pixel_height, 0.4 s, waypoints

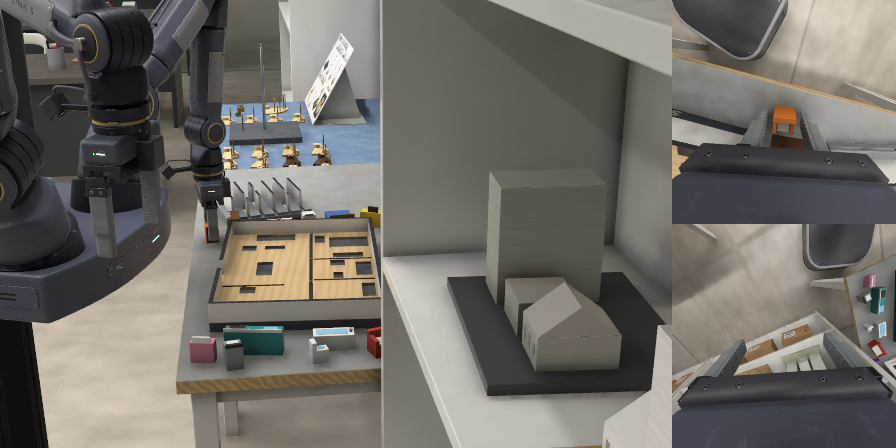R -250 371 1056, 0 100 0, 25 0 97, 110. L -283 686 1931, 0 100 0, -26 0 97, 46. Base. Camera 709, -1 33 94, 100 2 0

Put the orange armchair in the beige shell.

R130228338500500500500 L210230023500500500460 B500500500
